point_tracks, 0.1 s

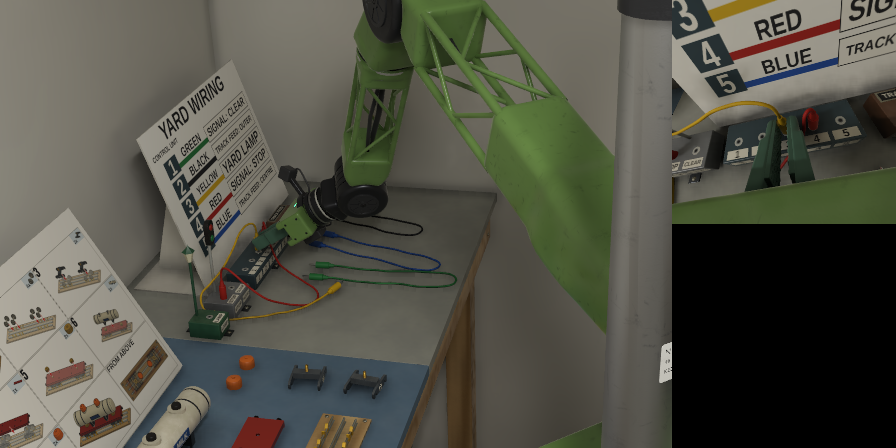R -144 35 2013, -77 43 47, 28 -44 86, 10. Base. Camera 945, -7 -90 -44
0: (305.5, 213.8, 1.957)
1: (251.9, 246.5, 2.000)
2: (257.6, 239.0, 2.026)
base: (0.000, 0.000, 0.000)

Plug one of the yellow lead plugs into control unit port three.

0: (305.8, 219.3, 1.961)
1: (253.4, 250.9, 2.008)
2: (257.2, 245.9, 2.026)
